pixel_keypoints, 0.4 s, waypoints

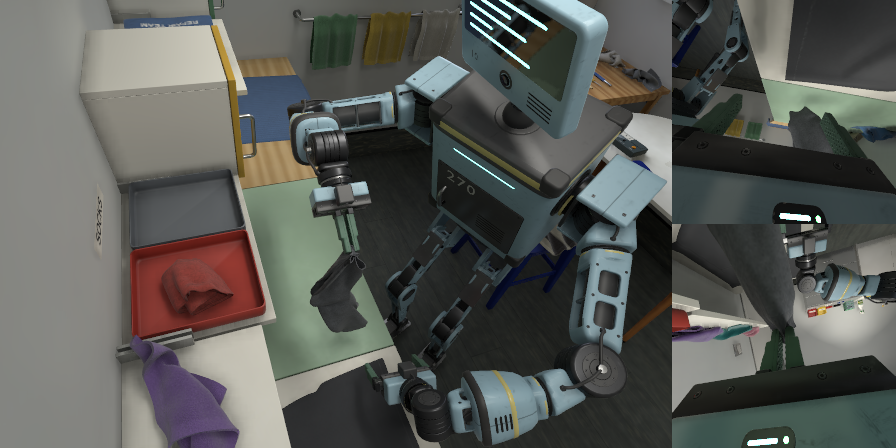R 29 44 784, 22 96 -19, 95 -16 27, 6. L 135 338 967, -23 -12 97, -97 10 -22, 110. Base. Camera 1012, 10 -65 -75

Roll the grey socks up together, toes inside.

R498446511506532513516529511 L575746500 B500500500
